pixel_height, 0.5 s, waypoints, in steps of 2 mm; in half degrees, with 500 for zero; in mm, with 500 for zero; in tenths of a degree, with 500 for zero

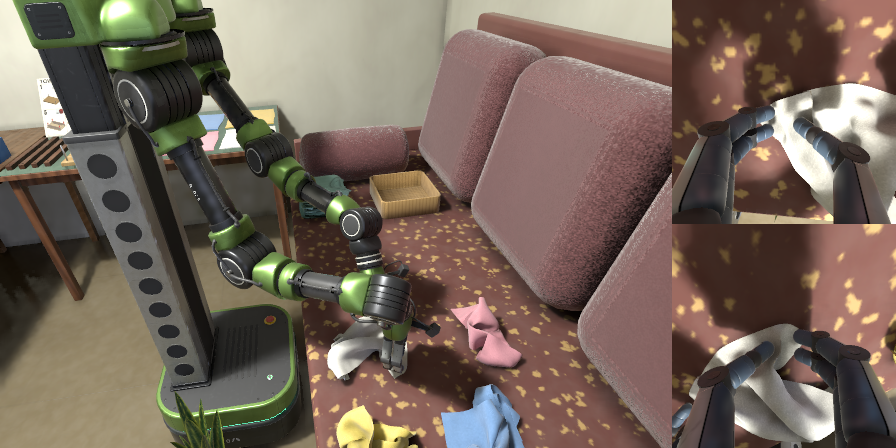R 96 725 570, 2 100 -5, -40 -4 -91, 21, tips 0 -19 145, 12 19 146, -12 18 146. L 69 726 712, 14 99 9, 9 8 -99, 20, tips 0 19 145, 12 -18 146, -12 -18 146. Base. Camera 1454, -3 55 84, 100 5 0

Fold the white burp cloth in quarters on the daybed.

R396361357500500500501t500499500i500501500m500501500 L378313357500500500502t500501500i500500499m500499500 B500500500
